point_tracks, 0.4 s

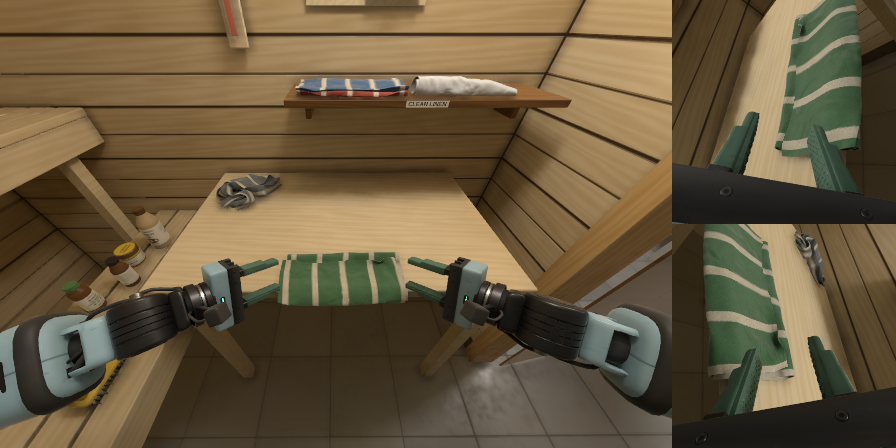R 163 105 469, -70 -19 69, 0 -96 -26, 46. L -133 108 469, 70 -18 69, 0 97 26, 48. Base. Head 0 42. Camera 1266, 0 -74 -67
0: (478.2, 296.9, 0.386)
1: (411.5, 286.9, 0.478)
2: (414.4, 258.4, 0.460)
10: (208.8, 298.3, 0.386)
11: (272.4, 289.1, 0.477)
12: (270.1, 259.7, 0.460)
base: (0.000, 0.000, 0.000)
head: (-0.002, 0.732)

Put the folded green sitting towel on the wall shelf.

0: (481.5, 313.8, 0.380)
1: (413.2, 296.0, 0.473)
2: (417.6, 268.2, 0.447)
10: (206.4, 315.5, 0.379)
11: (271.3, 297.4, 0.472)
12: (267.8, 269.8, 0.447)
head: (-0.004, 0.732)
